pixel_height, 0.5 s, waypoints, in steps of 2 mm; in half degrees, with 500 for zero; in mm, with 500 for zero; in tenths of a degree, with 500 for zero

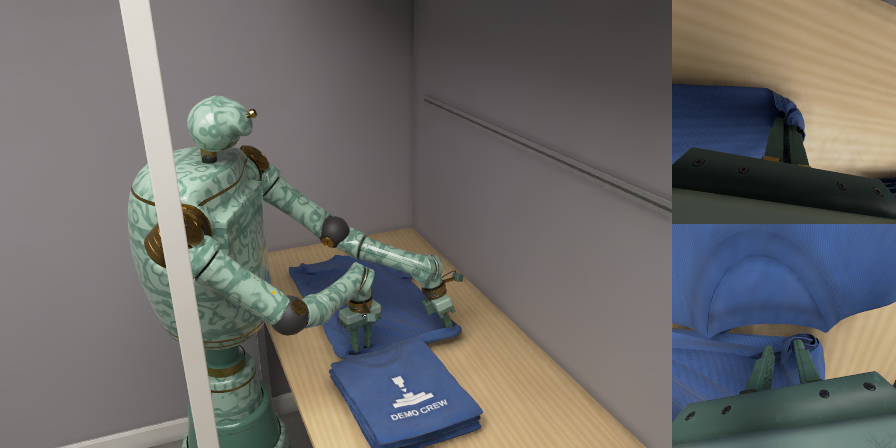R 27 1024 1457, 1 100 0, -85 0 -52, 28. L 288 1038 1534, 33 94 -9, 20 -16 -97, 4. Base. Camera 1072, -2 41 91, 100 4 0

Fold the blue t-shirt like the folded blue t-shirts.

R358327059497470497500 L449328017500500500502 B500500500
